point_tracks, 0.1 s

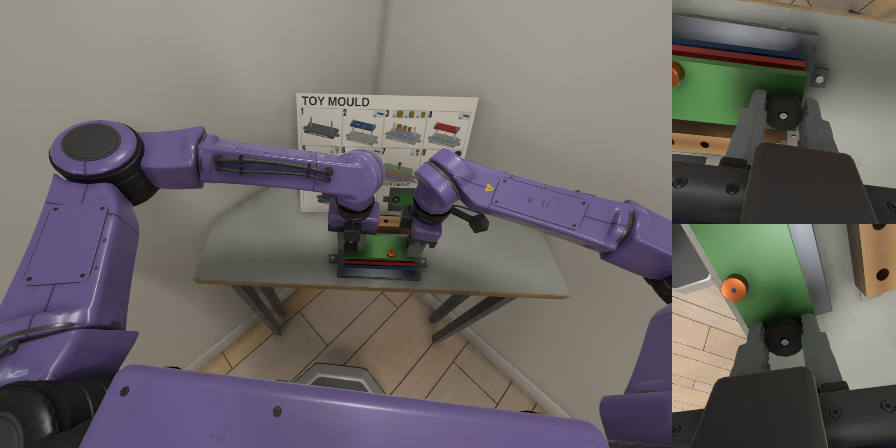R 173 46 590, 1 57 82, 21 -81 55, 31. L 34 40 593, 0 56 83, -99 -8 6, 31. Base. Camera 1423, 0 -56 -83
0: (427.3, 211.4, 0.491)
1: (412.0, 253.6, 0.576)
2: (413.0, 234.2, 0.604)
10: (353.2, 208.4, 0.493)
11: (338.9, 239.8, 0.594)
12: (361.5, 241.8, 0.591)
base: (0.000, 0.000, 0.000)

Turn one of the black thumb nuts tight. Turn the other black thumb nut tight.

0: (426.9, 211.2, 0.492)
1: (411.2, 247.3, 0.585)
2: (412.9, 240.0, 0.596)
10: (352.8, 208.3, 0.493)
11: (345.6, 240.3, 0.594)
12: (354.6, 241.1, 0.592)
